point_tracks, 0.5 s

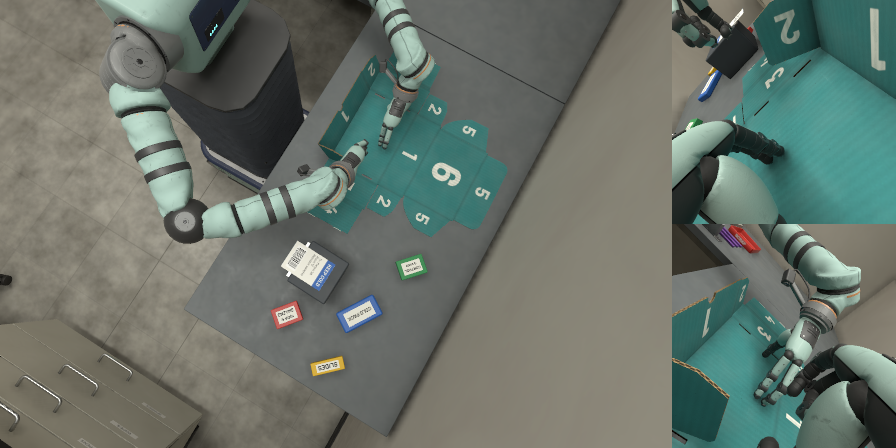R 50 -162 1033, 13 0 99, 60 -79 -9, 25, tips 13 13 91, 14 65 91, 5 37 62. L 146 -268 1133, 0 19 98, 35 -92 17, 81, tips 12 10 102, 18 -89 104, 3 -94 104. Base. Camera 1888, 0 -16 -99
0: (350.0, 151.7, 0.914)
1: (349.2, 166.8, 1.035)
2: (360.0, 152.5, 1.031)
3: (0.013, 0.013, 0.091)
4: (0.014, 0.065, 0.091)
5: (0.005, 0.037, 0.062)
10: (392.9, 107.3, 1.015)
11: (392.9, 111.6, 1.142)
12: (381.1, 143.2, 1.125)
13: (0.012, 0.010, 0.102)
14: (0.018, -0.089, 0.104)
15: (0.003, -0.094, 0.104)
base: (0.000, 0.000, 0.000)

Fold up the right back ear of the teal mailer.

0: (369.9, 193.8, 0.937)
1: (366.9, 204.0, 1.058)
2: (379.0, 191.3, 1.054)
10: (392.1, 109.7, 1.030)
11: (391.5, 114.0, 1.156)
12: (380.7, 143.1, 1.141)
13: (0.017, 0.006, 0.103)
15: (0.005, -0.081, 0.107)
